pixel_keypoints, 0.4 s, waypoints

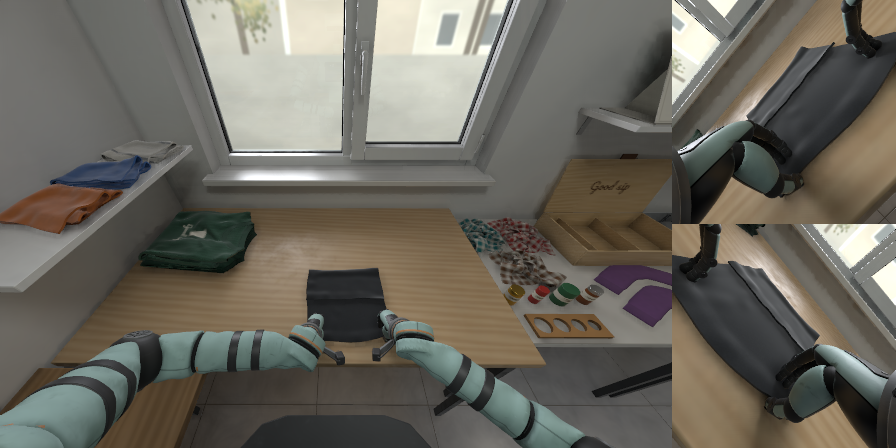R 140 315 656, -1 75 66, -12 -66 74, 24, tips 13 22 104, 18 58 105, 4 58 105. L -50 322 647, 0 75 66, -4 66 -75, 24, tips 13 -22 104, 18 -59 105, 3 -58 105. Base. Head 0 40. Camera 1532, 0 -76 -66

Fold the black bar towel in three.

R553632497548671502545653492t500504500i500493500m500494501 L479639496481677503482659491t500495500i500507500m500506500 B500500500 E499500
